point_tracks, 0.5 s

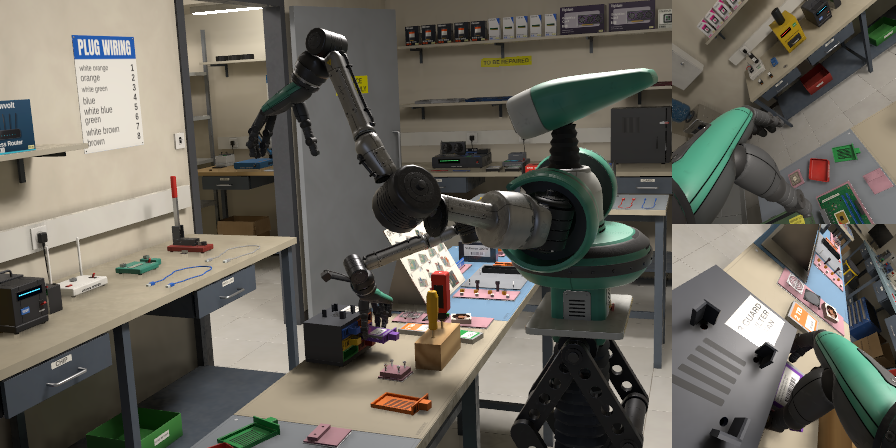R 103 290 2281, 7 98 16, 49 -18 86, 77, tips 15 0 125, 24 92 125, 6 93 125, -10 43 56, -22 42 51. L -95 -143 1609, 6 98 18, 92 2 -40, 96, tips 15 12 123, 21 -106 124, 4 -106 125, -13 -107 122, -28 -104 102. Base. Camera 763, -6 -98 -18
0: (369.5, 286.0, 2.261)
1: (364.4, 333.5, 2.239)
2: (380.2, 323.4, 2.323)
3: (0.015, 0.000, 0.125)
4: (0.024, 0.092, 0.125)
5: (0.006, 0.093, 0.125)
6: (-0.010, 0.043, 0.056)
7: (-0.022, 0.042, 0.051)
10: (281.7, 87.0, 1.588)
11: (313.0, 149.0, 1.586)
12: (259.7, 150.0, 1.633)
13: (0.015, 0.012, 0.123)
14: (0.021, -0.106, 0.124)
15: (0.004, -0.106, 0.125)
16: (-0.013, -0.107, 0.122)
17: (-0.028, -0.104, 0.102)
base: (0.000, 0.000, 0.000)

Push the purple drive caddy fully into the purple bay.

0: (371.3, 280.4, 2.251)
1: (365.7, 328.2, 2.228)
2: (382.1, 318.0, 2.314)
3: (0.015, -0.001, 0.125)
4: (0.024, 0.093, 0.125)
5: (0.006, 0.094, 0.125)
6: (-0.010, 0.041, 0.062)
7: (-0.021, 0.039, 0.058)
10: (281.6, 87.0, 1.588)
11: (313.0, 149.1, 1.586)
12: (259.7, 150.0, 1.633)
